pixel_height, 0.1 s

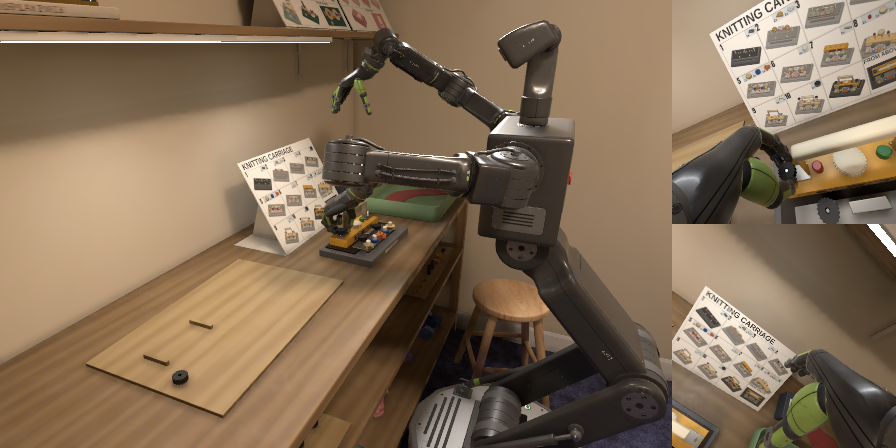R 46 189 1442, 0 100 0, -89 0 45, 96, tips 15 -12 123, 21 106 124, 4 106 125, -13 107 122, -28 104 102. L 8 495 1205, 7 98 19, 97 -1 -26, 19, tips 17 -30 124, 24 -64 125, 6 -64 124, -10 -40 59, -21 -40 54. Base. Camera 574, -1 37 93, 100 1 0

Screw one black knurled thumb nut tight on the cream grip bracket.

R350110384500500500500t500500500 L340228079501548499485t499489497i499504499m500503499r500499498l500499499 B500500500
